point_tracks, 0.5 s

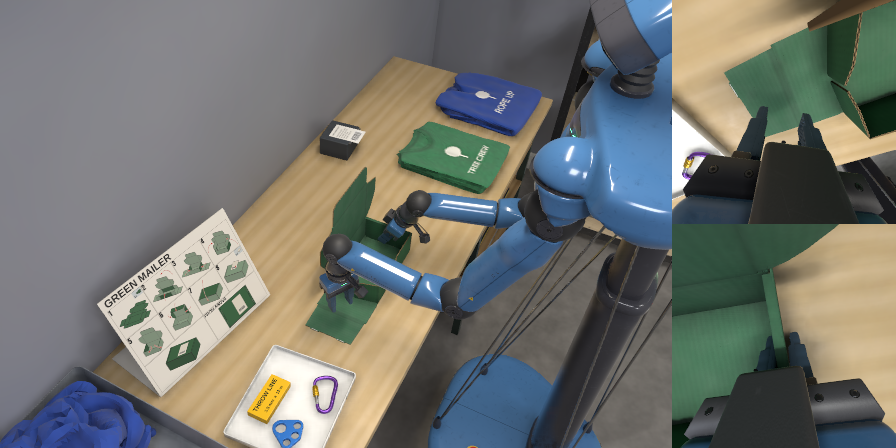R 153 39 2009, -38 43 82, 46 -68 57, 17. L 12 214 1751, 3 68 73, 86 -39 32, 42. Base. Camera 2230, 1 -72 -70
0: (401.5, 218.5, 1.910)
1: (381.4, 239.4, 1.998)
2: (386.2, 231.2, 2.019)
10: (337.9, 273.7, 1.664)
11: (349.0, 296.3, 1.761)
12: (329.5, 306.0, 1.741)
base: (0.000, 0.000, 0.000)

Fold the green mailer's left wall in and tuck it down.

0: (401.8, 222.3, 1.917)
1: (381.7, 241.4, 2.007)
2: (386.0, 234.1, 2.025)
10: (327.6, 299.1, 1.666)
11: (334.7, 315.7, 1.774)
12: (324.0, 333.0, 1.738)
